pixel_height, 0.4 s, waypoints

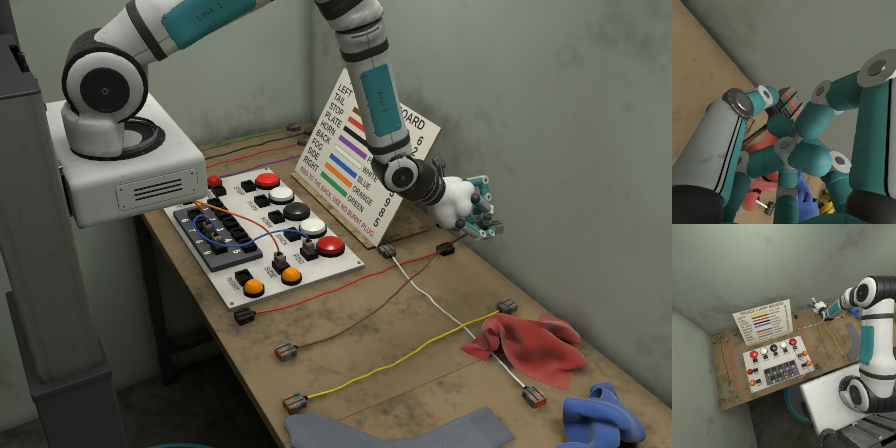R 301 729 1146, 77 61 22, 42 -21 -89, 15, tips 0 -22 151, 25 -8 108, -4 -5 133, -6 17 144, 20 7 93. Base. Camera 894, 0 54 84, 100 -1 0

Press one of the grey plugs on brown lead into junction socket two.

R484171280506511511486t500520491i500500501m499500500r504480489l499500501 B500500500
